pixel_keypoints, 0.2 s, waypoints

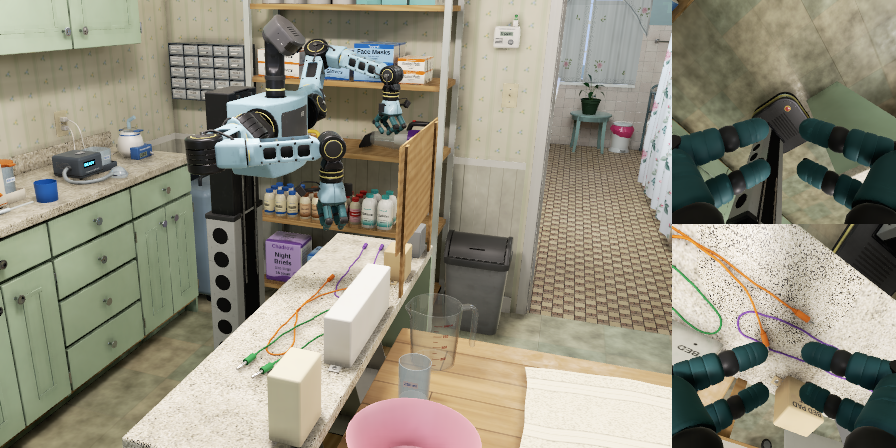R -11 17 1618, 1 94 34, -21 -33 92, 22, tips 19 -19 109, 19 20 108, -19 20 108, -19 -20 108. L 194 -320 2312, -1 94 33, 57 28 -77, 20, tips 19 18 108, 19 -18 108, -19 -18 108, -19 18 108. Base. Camera 1563, 1 -94 -33

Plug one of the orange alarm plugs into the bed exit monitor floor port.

R497468502501539504496531499t500500501i500499501m500499501r500501501 L552328493556379492545376493t500501501i500500501m500500501r500501501 B500500500
